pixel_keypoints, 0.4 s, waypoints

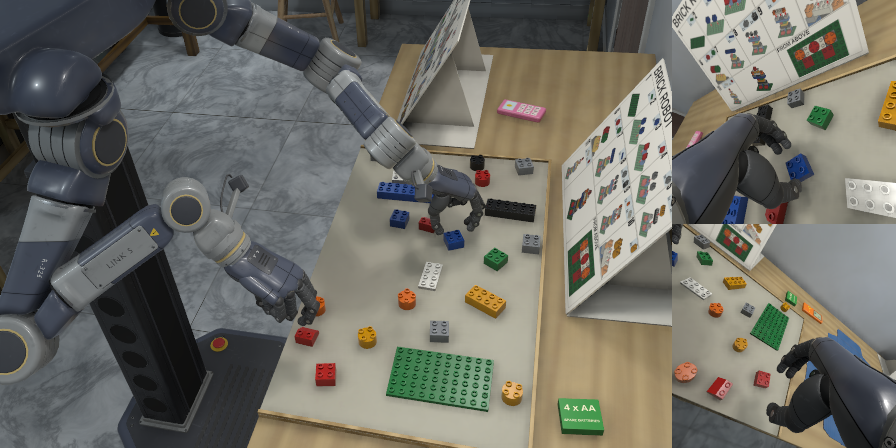R -76 133 1104, 9 74 66, 94 15 -30, 42, tips 15 18 124, 24 75 125, 6 76 125, -10 40 66, -21 39 59. L 223 3 1349, 9 74 67, -97 21 -9, 42, tips 15 -18 124, 24 -75 125, 6 -76 125, -10 -40 66, -22 -39 60. Base. Camera 976, -9 -74 -67

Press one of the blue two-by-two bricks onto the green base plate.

R458569596449637589486649589t500499500i500501500m500500501r500501500l500499500 L618426501603506501631497500t500500501i500499500m501500500r500500500l500500500 B500500500
